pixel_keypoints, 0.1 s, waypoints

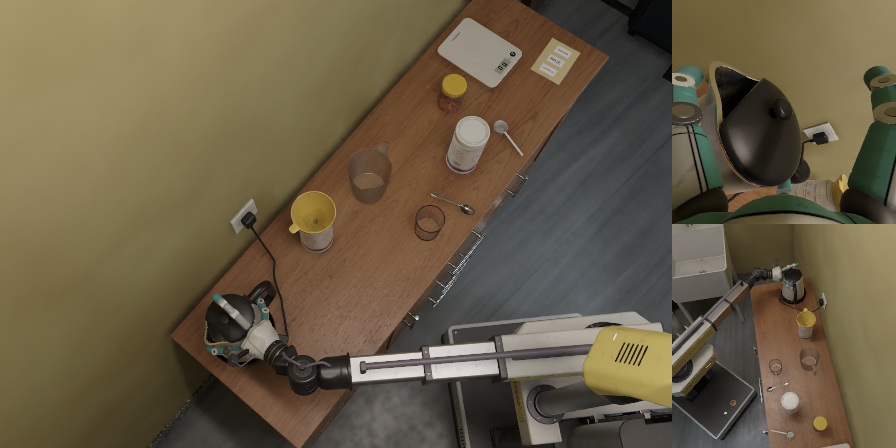R -258 214 1516, -76 -49 43, 48 -87 -13, 142, tips 0 -94 140, 81 47 139, -81 47 139. Camera 1721, -2 -34 -94

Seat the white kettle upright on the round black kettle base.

R426675499376675500407589500t500500500i500500499m500500500
